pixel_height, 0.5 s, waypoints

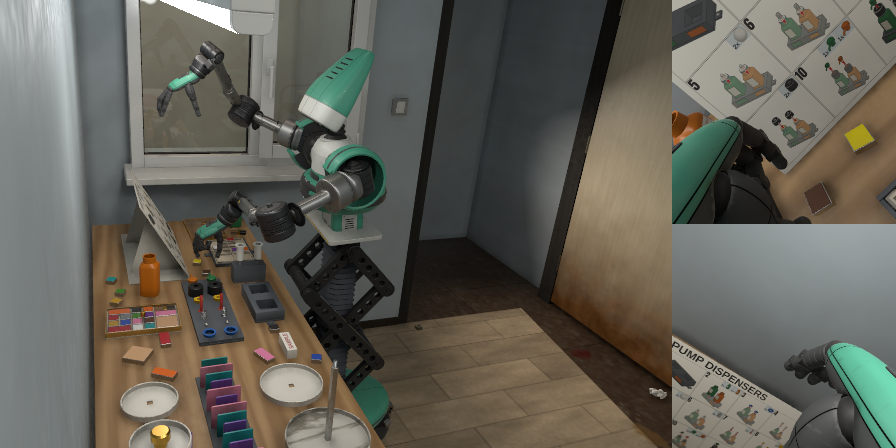R -477 411 1947, 0 100 0, -95 0 -33, 96, tips 15 -12 123, 21 106 124, 4 106 125, -13 107 122, -28 104 102. L -359 854 1825, 1 100 0, 99 -1 16, 32, tips 16 -15 125, 15 -79 125, 7 -44 74, -10 -40 66, -22 -39 59. Base. Camera 933, 3 36 93, 100 -9 0

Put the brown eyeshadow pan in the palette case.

R179112522500499500500t500500500 L206263043500497500501t500500500i500500500m500500499r500500499l500500500
